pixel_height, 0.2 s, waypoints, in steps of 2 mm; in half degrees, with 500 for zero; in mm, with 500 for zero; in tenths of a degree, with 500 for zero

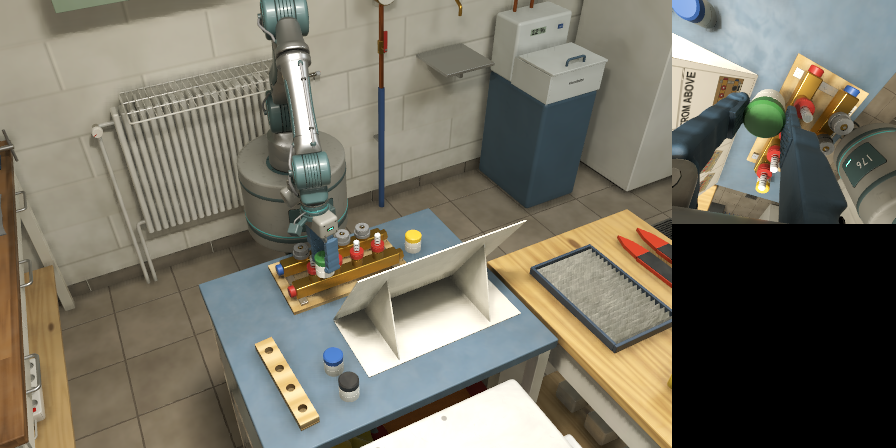R -86 956 1071, 1 100 1, -56 0 83, 43. Base. Camera 1973, -3 63 78, 100 5 0

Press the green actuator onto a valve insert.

R326234521502483499490 B500500500
